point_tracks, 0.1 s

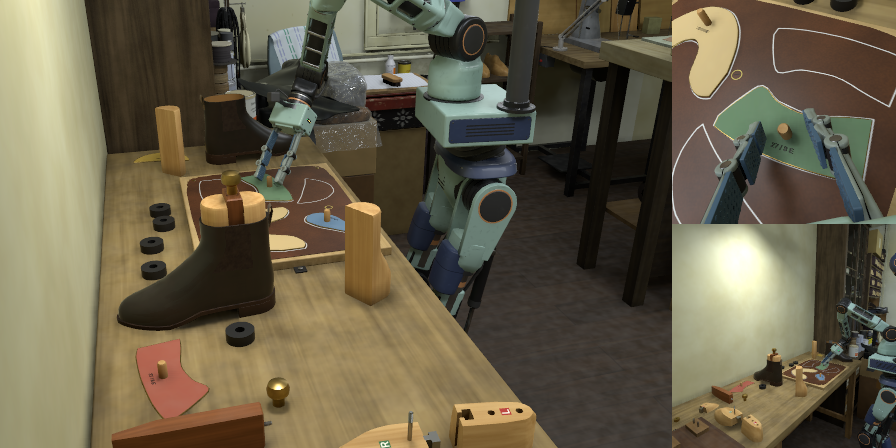R -160 -124 1689, -35 92 -19, -85 -22 48, 48. Base. Camera 658, 0 -91 -42
0: (287.4, 128.6, 1.712)
1: (280.9, 175.0, 1.673)
2: (258.6, 169.8, 1.706)
base: (0.000, 0.000, 0.000)

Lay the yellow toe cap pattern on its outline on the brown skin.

0: (287.2, 123.5, 1.707)
1: (280.7, 170.0, 1.668)
2: (258.3, 164.9, 1.700)
